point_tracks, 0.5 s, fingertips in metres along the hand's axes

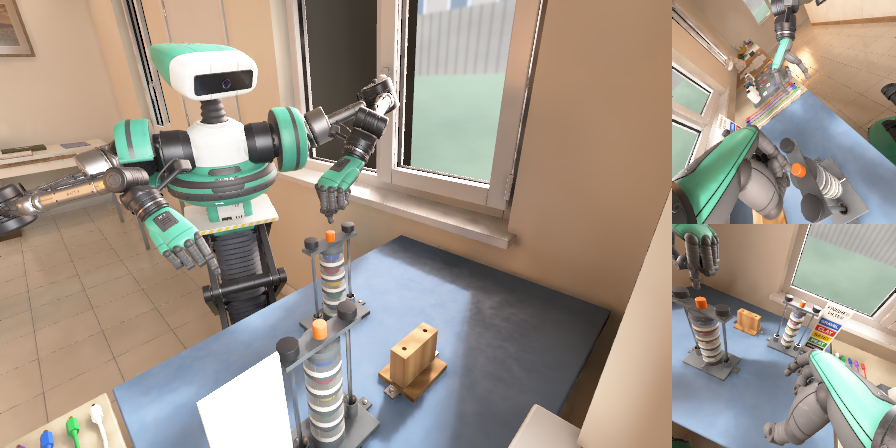R -271 81 709, 29 76 58, 67 26 -69, 49, tips 15 3 124, 15 90 125, 6 44 75, -10 40 66, -22 39 59. L -6 -16 765, 3 91 41, 74 -30 60, 0, tips 21 -44 80, 16 -53 126, 6 -43 75, -10 -40 67, -22 -39 60. Base. Camera 583, -5 -91 -41
0: (173.0, 217.3, 0.639)
1: (199.1, 256.1, 0.732)
2: (212.6, 267.4, 0.685)
3 thumb: (0.015, 0.003, 0.124)
4 index: (0.015, 0.090, 0.125)
5 middle: (0.006, 0.044, 0.075)
6 ring: (-0.010, 0.040, 0.066)
7 little: (-0.022, 0.039, 0.059)
10: (330.1, 163.6, 0.716)
11: (335.6, 214.6, 0.771)
12: (328.9, 217.1, 0.759)
13 thumb: (0.021, -0.044, 0.080)
14 index: (0.016, -0.053, 0.126)
15 middle: (0.006, -0.043, 0.075)
16 ring: (-0.010, -0.040, 0.067)
17 little: (-0.022, -0.039, 0.060)
base: (0.000, 0.000, 0.000)

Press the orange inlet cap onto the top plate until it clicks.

0: (172.8, 216.8, 0.641)
1: (198.9, 255.7, 0.733)
2: (212.3, 266.9, 0.686)
6 ring: (-0.010, 0.040, 0.065)
7 little: (-0.021, 0.039, 0.059)
10: (352.5, 137.4, 0.773)
11: (355.1, 186.4, 0.830)
12: (351.7, 188.8, 0.814)
14 index: (0.017, -0.049, 0.125)
16 ring: (-0.009, -0.039, 0.067)
17 little: (-0.022, -0.038, 0.060)
